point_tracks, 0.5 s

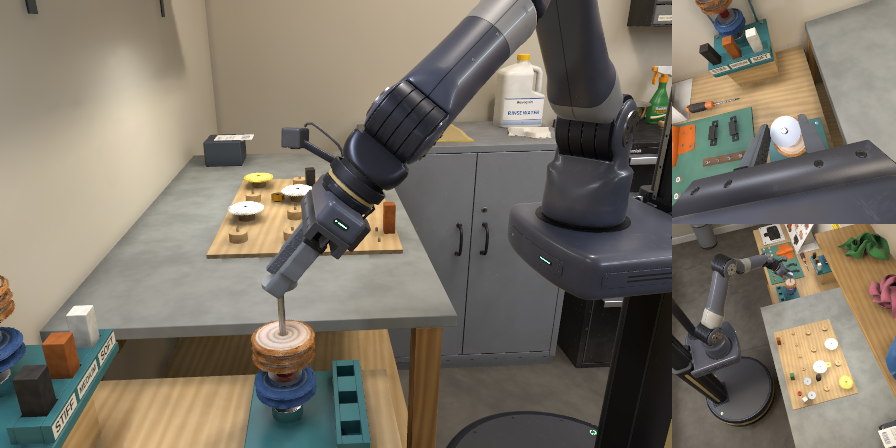R -67 60 619, -63 75 23, -9 -36 93, 41. Base. Camera 1302, -2 -93 -36
0: (342.8, 196.2, 0.592)
1: (277.4, 286.9, 0.591)
2: (277.9, 263.3, 0.647)
base: (0.000, 0.000, 0.000)

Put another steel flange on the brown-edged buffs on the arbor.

0: (343.1, 237.7, 0.609)
1: (279.5, 323.7, 0.612)
2: (279.8, 301.3, 0.660)
